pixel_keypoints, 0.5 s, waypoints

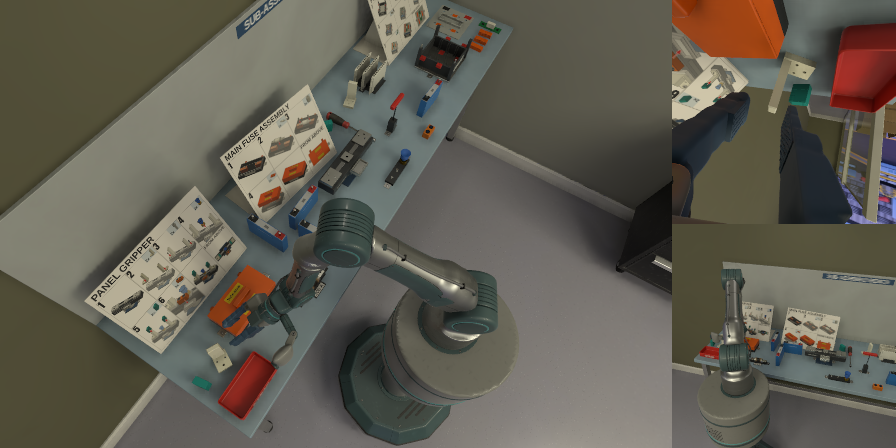R -284 325 1184, -73 61 30, 51 79 -34, 40. Base. Camera 1334, 6 -47 -88

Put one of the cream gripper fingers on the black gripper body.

R424643513390665508399693507 B500500500
